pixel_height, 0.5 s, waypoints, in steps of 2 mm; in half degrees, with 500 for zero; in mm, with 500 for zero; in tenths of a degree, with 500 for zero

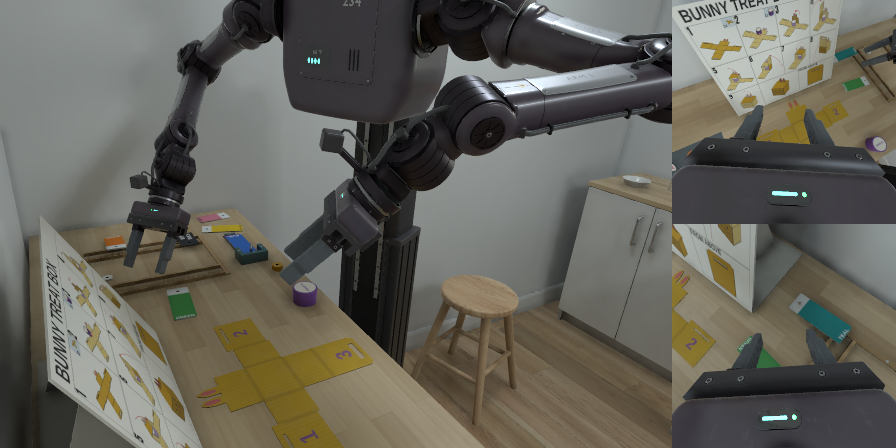R -356 463 878, -17 81 -57, -96 0 30, 63. L -40 288 574, -71 71 -1, -2 0 100, 59. Base. Camera 1379, 2 38 93, 100 -5 0

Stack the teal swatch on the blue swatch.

R107281444499431500500 L292260546 B500500500
